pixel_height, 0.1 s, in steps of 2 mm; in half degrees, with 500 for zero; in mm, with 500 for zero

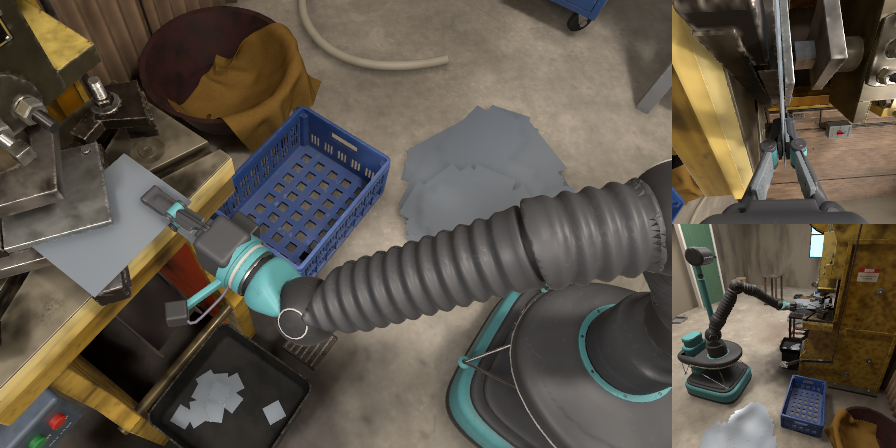R -197 586 333, -81 -4 58, 4 -100 -1, 0. Camera 1332, 4 89 46, 100 -4 0

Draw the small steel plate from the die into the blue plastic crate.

R157203373500503500499
